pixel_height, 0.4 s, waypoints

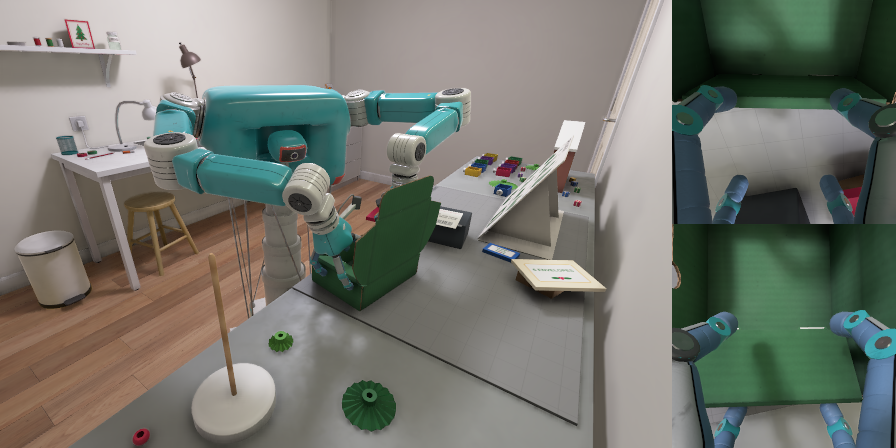R 30 383 606, 36 89 28, 4 28 -96, 92, tips 0 -53 123, 52 0 123, 0 53 123, -54 0 123. L 173 382 762, 4 100 1, -100 4 0, 92, tips 0 52 123, 53 0 123, 0 -53 123, -53 0 123. Base. Camera 464, 1 43 90, 100 -2 0

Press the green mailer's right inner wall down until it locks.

R346267071493501506491t500506500i490500500m500490500r510500501 L400234075503501500498t500499500i504500500m500499500r499500500 B500500499
